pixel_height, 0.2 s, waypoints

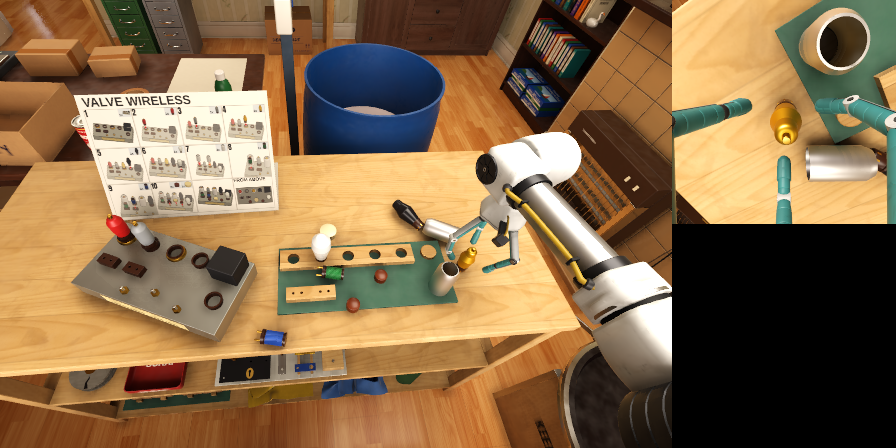R 340 610 381, 0 100 1, -58 -1 81, 73, tips 0 -43 199, 37 21 200, -37 21 200. Base. Camera 674, 4 80 60, 100 -4 0

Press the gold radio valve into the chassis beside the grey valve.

R470254065499500500501t500500500i500500500m500500500 B500500500
